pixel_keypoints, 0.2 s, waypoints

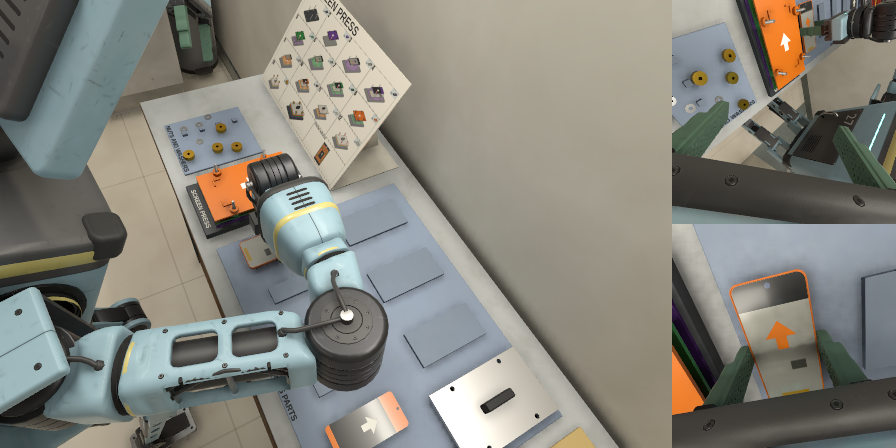R -124 37 876, -10 54 84, 46 77 -44, 66. L -283 -358 872, 9 98 16, -6 17 -98, 110. Base. Camera 1631, 10 -54 -83

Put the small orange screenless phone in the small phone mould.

R438473495432501494447546496 L353147499 B500500500
